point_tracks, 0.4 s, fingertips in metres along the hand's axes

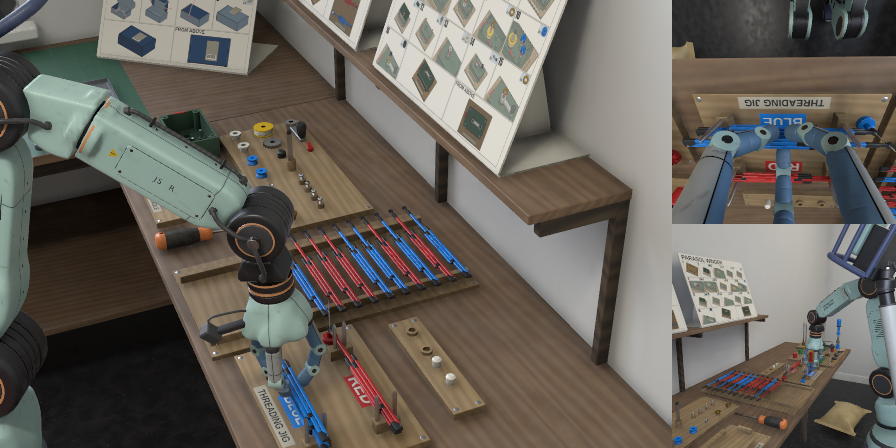R -66 213 1352, 10 85 52, 15 -53 83, 15, tips 0 -15 145, 10 4 145, -19 10 147. Base. Camera 952, -4 -85 -53
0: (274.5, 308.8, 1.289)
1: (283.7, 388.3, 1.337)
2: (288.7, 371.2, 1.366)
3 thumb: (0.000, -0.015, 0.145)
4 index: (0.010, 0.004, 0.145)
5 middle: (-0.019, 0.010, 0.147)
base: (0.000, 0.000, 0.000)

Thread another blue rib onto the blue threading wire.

0: (275.6, 319.5, 1.299)
1: (285.9, 394.4, 1.352)
2: (288.8, 384.4, 1.370)
3 thumb: (0.000, -0.013, 0.144)
4 index: (0.005, 0.004, 0.143)
5 middle: (-0.009, 0.004, 0.143)
